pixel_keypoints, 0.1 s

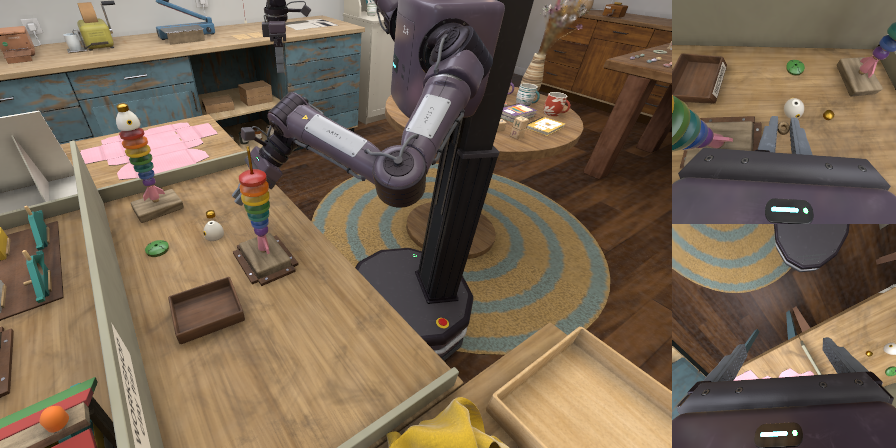R -174 -503 1162, -1 79 62, 12 61 -78, 110. L -238 -66 915, -65 74 19, -43 -56 71, 17. Camera 626, 0 -79 -61

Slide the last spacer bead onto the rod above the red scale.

R440195500 L432376454399428460401436464
